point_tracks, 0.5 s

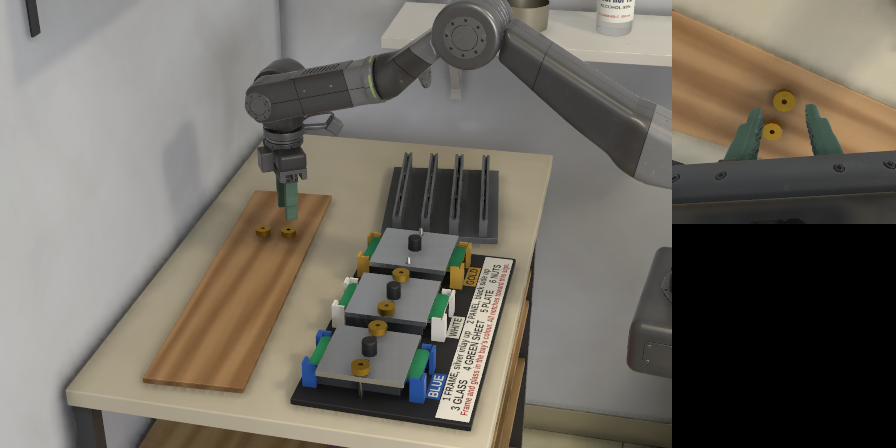R -84 -31 1944, 2 88 47, 29 44 -85, 42. Base. Camera 948, -2 -88 -47
0: (283.6, 141.9, 1.887)
1: (282.1, 197.7, 1.970)
2: (291.1, 213.1, 1.917)
base: (0.000, 0.000, 0.000)

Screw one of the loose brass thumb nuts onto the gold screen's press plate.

0: (284.3, 164.7, 1.907)
1: (283.0, 219.1, 1.989)
2: (291.8, 234.9, 1.937)
